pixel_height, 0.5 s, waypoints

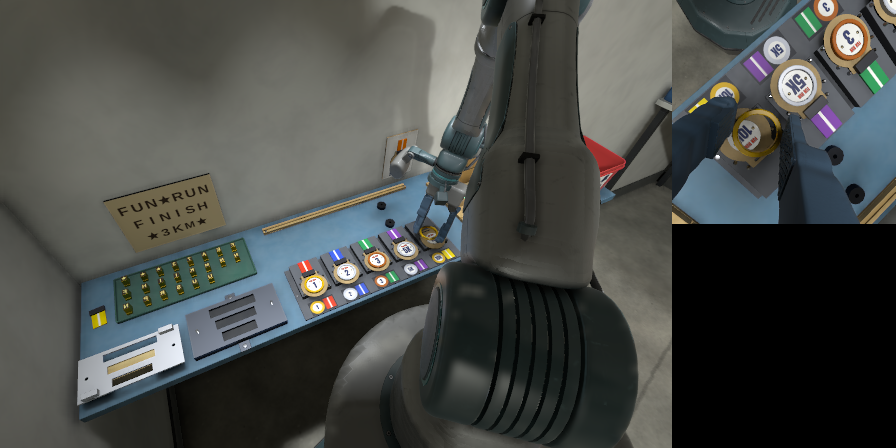R 216 670 613, -23 96 -18, -83 -10 54, 45. Base. Camera 733, 0 73 68, 100 0 0

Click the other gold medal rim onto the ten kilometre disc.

R427229048501516500494 B500500500
